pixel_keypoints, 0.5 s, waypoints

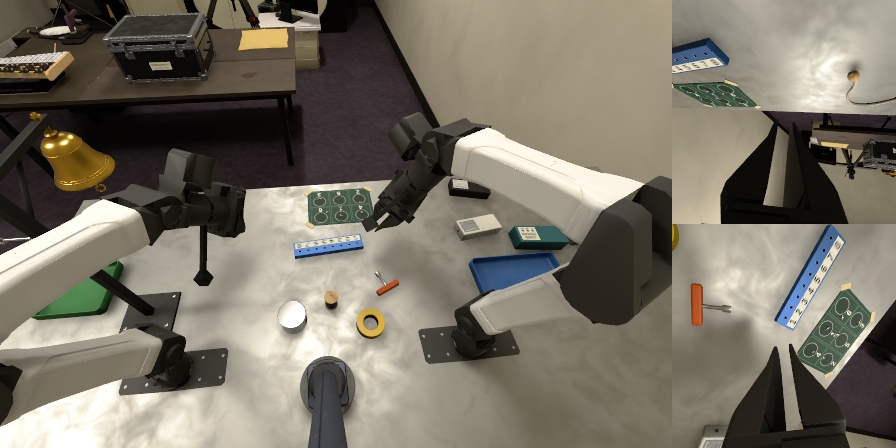R 86 4 628, -30 41 86, -76 -65 5, 12. L -218 11 651, 24 -5 97, -94 -26 22, 14. Camera 1437, 0 -60 -80

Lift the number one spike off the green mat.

R550449556531490553518488534 L380507493410500493422508491
